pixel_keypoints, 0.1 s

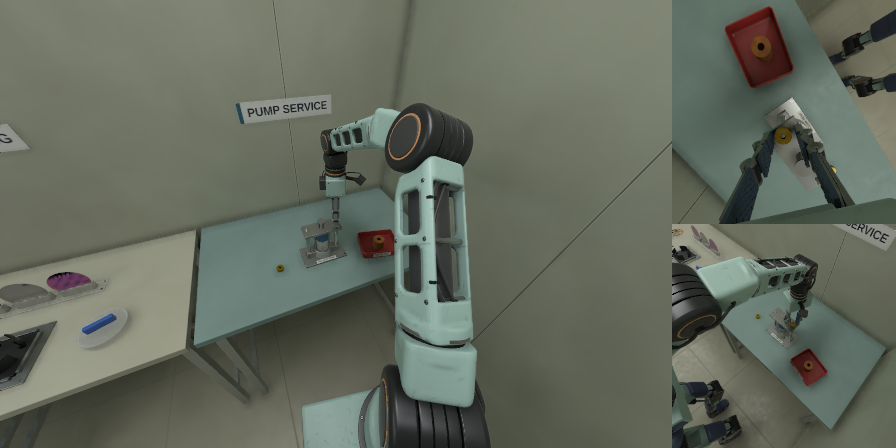R -2 -22 813, 0 75 66, 4 66 -75, 37. Base. Camera 691, 0 -75 -66

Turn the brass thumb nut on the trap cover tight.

R498447501494483497503496504 B500500500
